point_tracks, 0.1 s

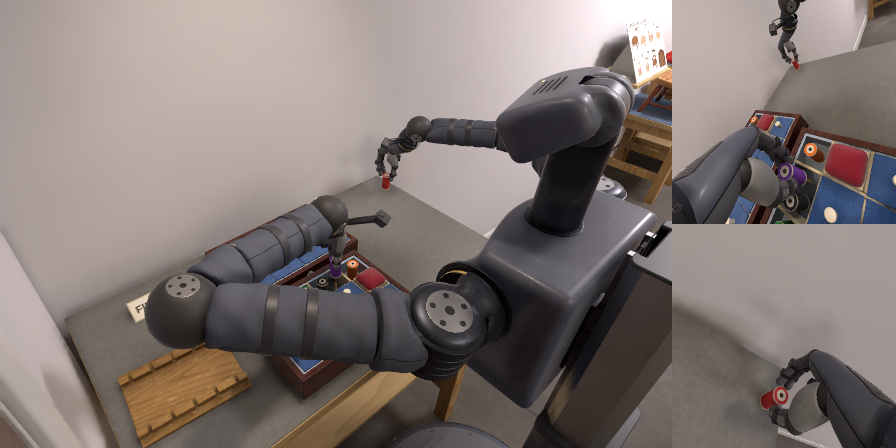R 165 -161 1409, -1 80 61, -53 -51 67, 29, tips 16 25 125, 24 68 126, 6 70 125, -10 40 66, -22 39 60. L 0 77 976, 2 80 60, 4 60 -80, 18, tips 15 -29 124, 24 -61 126, 6 -63 125, -10 -43 56, -22 -42 51. Base. Camera 776, 0 -80 -60
0: (388.8, 139.5, 1.337)
1: (390.5, 176.6, 1.393)
2: (381.2, 170.0, 1.426)
3: (0.016, 0.025, 0.125)
4: (0.024, 0.068, 0.126)
5: (0.006, 0.070, 0.125)
6: (-0.010, 0.040, 0.066)
7: (-0.022, 0.039, 0.060)
10: (333.7, 213.9, 0.904)
11: (335.3, 262.9, 0.961)
12: (334.5, 251.7, 0.991)
13: (0.015, -0.029, 0.124)
14: (0.024, -0.061, 0.126)
15: (0.006, -0.063, 0.125)
16: (-0.010, -0.043, 0.056)
17: (-0.022, -0.042, 0.051)
base: (0.000, 0.000, 0.000)

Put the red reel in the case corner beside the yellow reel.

0: (388.8, 140.0, 1.338)
1: (389.5, 176.4, 1.397)
2: (382.0, 171.0, 1.424)
3: (0.015, 0.029, 0.125)
4: (0.024, 0.061, 0.126)
5: (0.006, 0.065, 0.125)
7: (-0.022, 0.040, 0.059)
10: (334.2, 218.3, 0.910)
11: (335.5, 264.4, 0.974)
12: (335.0, 257.7, 0.992)
13: (0.015, -0.038, 0.122)
14: (0.024, -0.057, 0.124)
15: (0.006, -0.059, 0.123)
